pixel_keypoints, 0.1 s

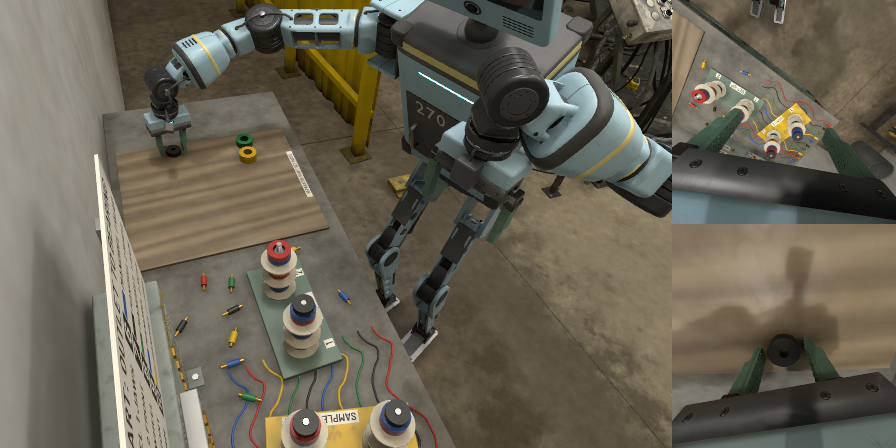R -467 -216 1371, -10 67 73, -84 34 -42, 53. L 186 -21 713, -9 67 74, 69 58 -44, 110. Base. Camera 1755, 9 -67 -74

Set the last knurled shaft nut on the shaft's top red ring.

R331334500344384494331389506 L649383500 B500500500
